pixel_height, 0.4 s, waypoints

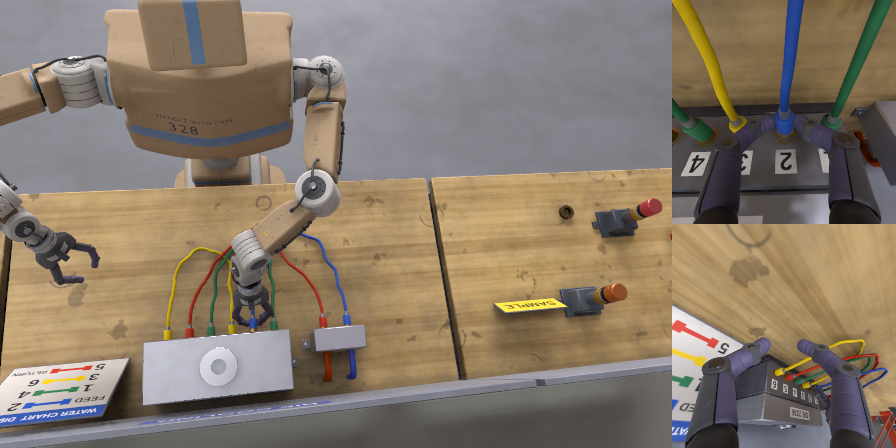R -455 1286 268, 33 91 -24, 58 0 81, 31, tips 0 -24 146, 0 23 146. L -34 1361 157, 5 88 -48, 99 0 11, 15, tips 0 17 145, 0 -15 146. Base. Camera 1426, 14 94 31, 99 -14 0

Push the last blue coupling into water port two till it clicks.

R085270141t500500500i500500500 L252326066500500500485t500485494i500522490 B500500500
